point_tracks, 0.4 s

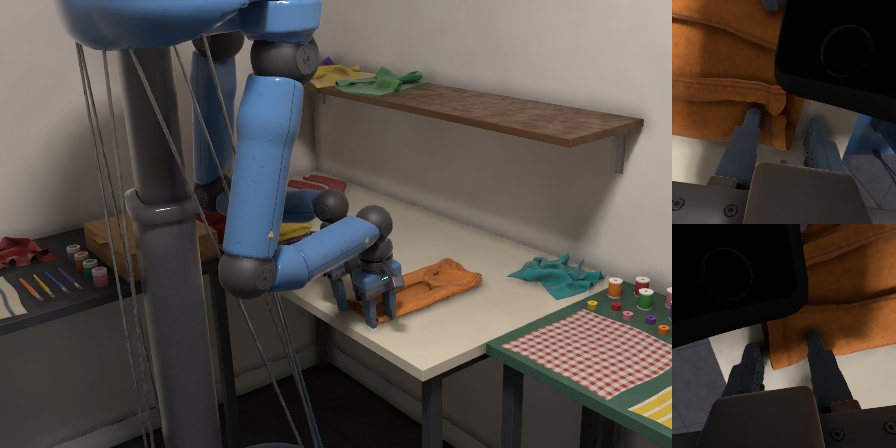R 93 195 1636, 9 87 48, 81 -34 48, 40. L 34 169 1714, 20 93 32, -79 35 -50, 40. Base. Camera 766, -5 -94 -34
0: (375.6, 267.1, 1.578)
1: (368.0, 320.8, 1.621)
2: (390.1, 309.5, 1.650)
10: (339.8, 249.7, 1.676)
11: (339.8, 304.6, 1.699)
12: (361.1, 293.9, 1.730)
base: (0.000, 0.000, 0.000)

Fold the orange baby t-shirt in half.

0: (378.5, 267.9, 1.582)
1: (374.1, 319.5, 1.630)
2: (389.8, 311.4, 1.650)
10: (342.5, 250.6, 1.681)
11: (345.9, 303.5, 1.710)
12: (360.6, 296.0, 1.730)
base: (-0.001, 0.000, 0.000)
